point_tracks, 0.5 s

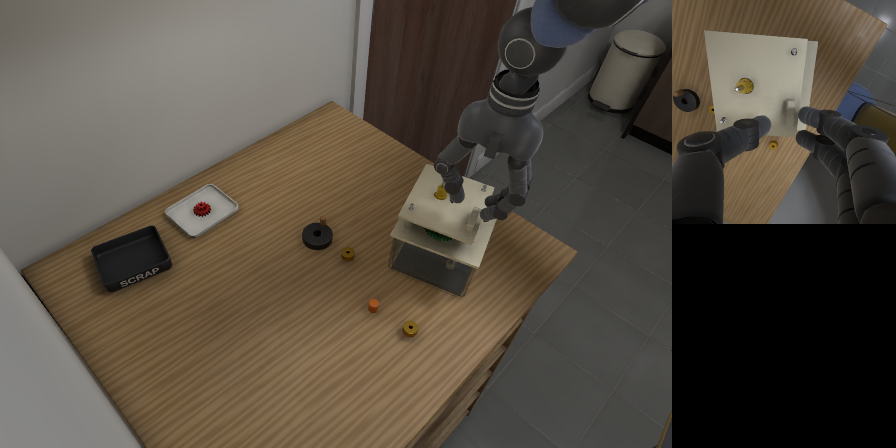R 218 -41 787, -5 66 75, 90 35 -25, 30, tips 0 -26 177, 15 26 178, -15 26 178. Base. Camera 754, 3 -67 -74
0: (495.9, 137.0, 0.697)
1: (458.5, 191.7, 0.794)
2: (489.2, 202.4, 0.781)
3: (0.000, -0.026, 0.177)
4: (0.015, 0.026, 0.178)
5: (-0.015, 0.026, 0.178)
base: (0.000, 0.000, 0.000)

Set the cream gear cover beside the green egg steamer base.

0: (500.7, 142.4, 0.703)
1: (464.1, 196.5, 0.799)
2: (494.6, 207.5, 0.785)
3: (0.000, -0.027, 0.177)
